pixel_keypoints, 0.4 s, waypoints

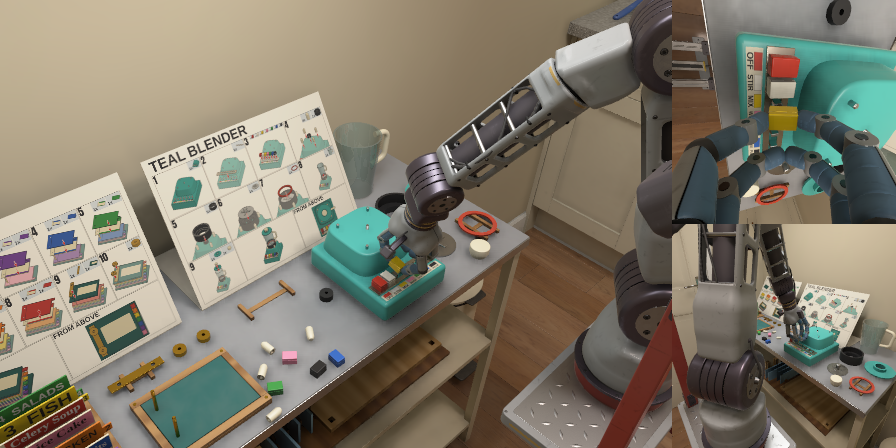R 129 61 1227, -9 49 87, -73 -63 27, 21, tips 18 -19 146, 18 18 147, -18 7 143, -18 -6 143. Base. Camera 924, 2 -77 -63

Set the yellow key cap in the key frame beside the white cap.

R581502502573554503563541500t501508497i500488496m500501500r500498500 B500500500
